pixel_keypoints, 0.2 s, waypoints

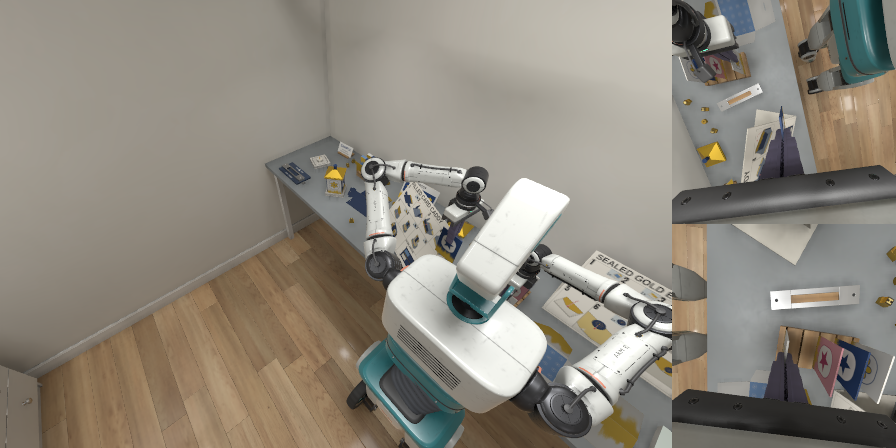R 647 277 1077, 3 69 72, 80 -45 39, 2. L 404 52 985, 3 69 73, -84 41 -35, 2. Base. Camera 1909, -3 -69 -72

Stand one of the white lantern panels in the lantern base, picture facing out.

R689574464672602470675600464 L623485500612522502614520498 B500500500
